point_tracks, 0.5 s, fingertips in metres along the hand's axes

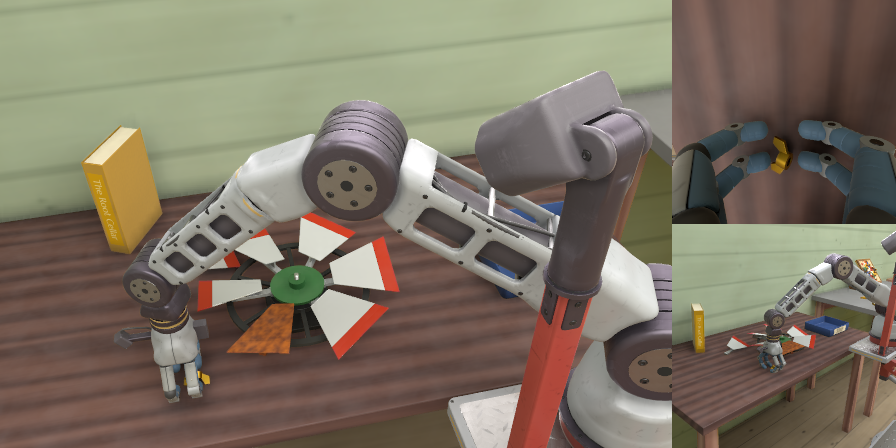R -254 266 1090, 3 78 63, -19 -61 77, 29, tips 18 -23 131, 18 22 130, -18 22 130, -18 -23 130. Base. Camera 884, -4 -78 -63
0: (172.9, 332.1, 1.015)
1: (186.1, 391.1, 1.071)
2: (185.8, 368.0, 1.109)
3 thumb: (0.018, -0.023, 0.131)
4 index: (0.018, 0.022, 0.130)
5 middle: (-0.018, 0.022, 0.130)
6 ring: (-0.018, -0.023, 0.130)
base: (0.000, 0.000, 0.000)

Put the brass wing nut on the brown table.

0: (172.8, 331.9, 1.014)
1: (186.0, 387.7, 1.076)
2: (185.7, 370.8, 1.104)
3 thumb: (0.018, -0.016, 0.131)
4 index: (0.018, 0.015, 0.130)
5 middle: (-0.018, 0.015, 0.130)
6 ring: (-0.018, -0.016, 0.131)
